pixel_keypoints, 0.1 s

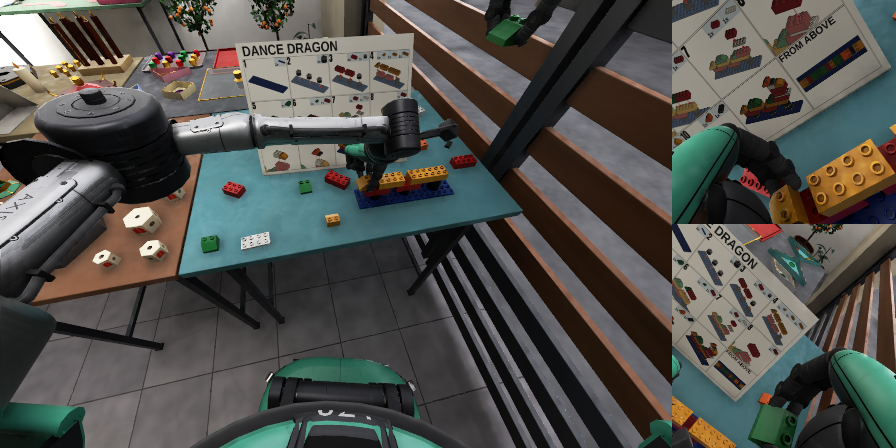R 225 -253 286, 1 57 82, -29 -78 55, 26, tips 15 25 124, 25 66 125, 6 66 125, -10 43 56, -22 42 51. L 76 -106 537, -2 58 82, 26 79 -56, 25, tips 14 -24 124, 25 -63 125, 5 -65 125, -10 -43 56, -22 -42 51. Base. Head 3 44. Camera 1224, -1 -57 -82

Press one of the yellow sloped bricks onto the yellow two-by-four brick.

R762069507682211519664200490t503528491i497485496m500487495r500500500l501499501 L537367501532441509528428494t504470490i496517495m501513494r500500500l500500500 B500500500
